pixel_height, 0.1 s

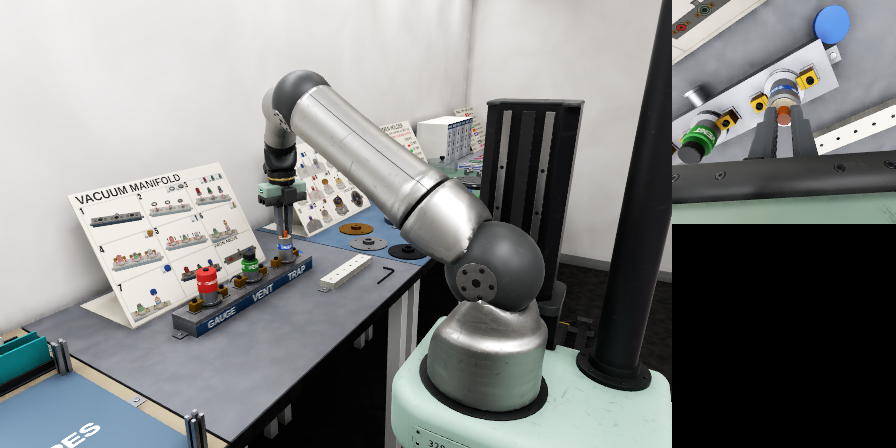R -134 370 1078, 0 100 -1, 82 0 57, 13. Base. Camera 494, 0 31 95, 100 1 0

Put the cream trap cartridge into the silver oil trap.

R283230119500500500488 B500500500
